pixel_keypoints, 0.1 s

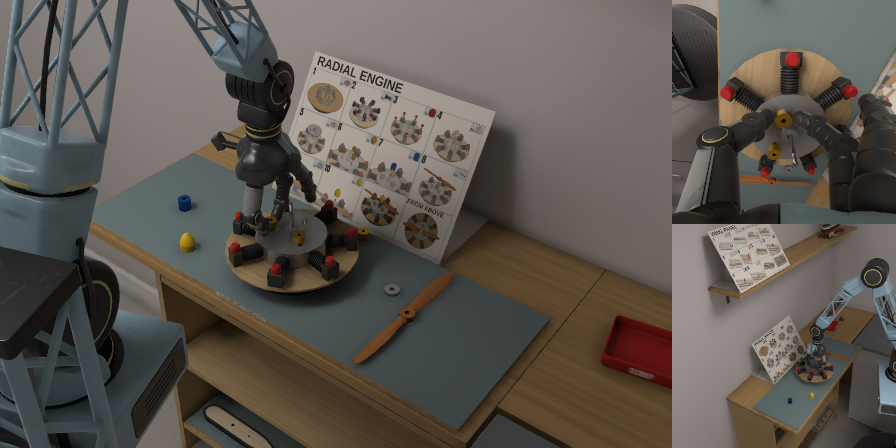R -118 -12 1426, 0 77 64, 46 -57 68, 22, tips 0 -24 175, 30 102 173, 0 21 178, -30 95 176. Base. Camera 1844, 1 -81 -59

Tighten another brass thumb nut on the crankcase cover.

R430407500433501497436477503t500498500i500499500m500500499r500500500 B500500500
